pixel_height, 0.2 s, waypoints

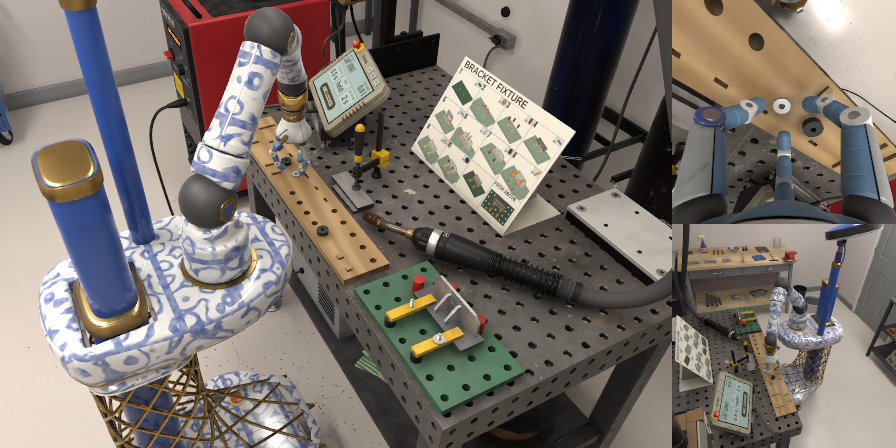R -107 978 1345, -2 100 -1, -60 -1 80, 48, tips 0 -32 147, 28 16 146, -28 16 147. Base. Camera 1031, 0 66 75, 100 0 0

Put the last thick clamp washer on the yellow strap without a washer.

R295167042500500500491t500505500i497498500m503497500
